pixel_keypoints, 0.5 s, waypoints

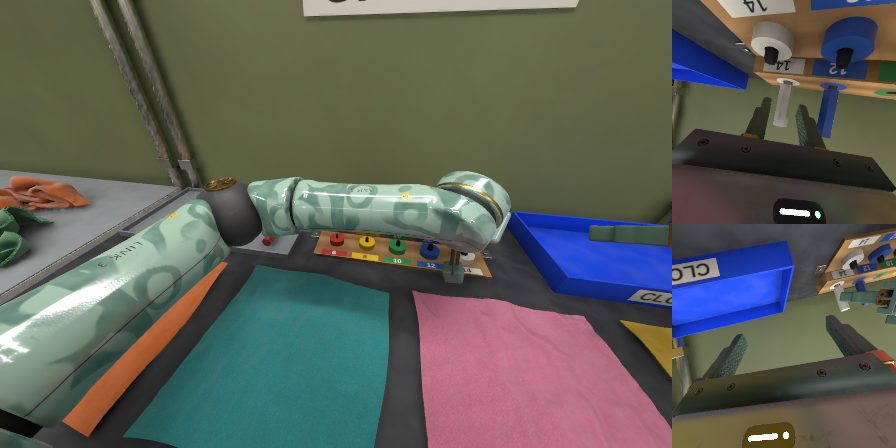R 409 16 298, -7 -1 100, -100 -5 -7, 110. L 244 -13 434, 50 0 87, -81 -34 47, 36. Base. Head 20 36. Camera 317, 0 -81 -58

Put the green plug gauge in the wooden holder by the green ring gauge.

R922529501 L612484358599485399632502392 B500500500
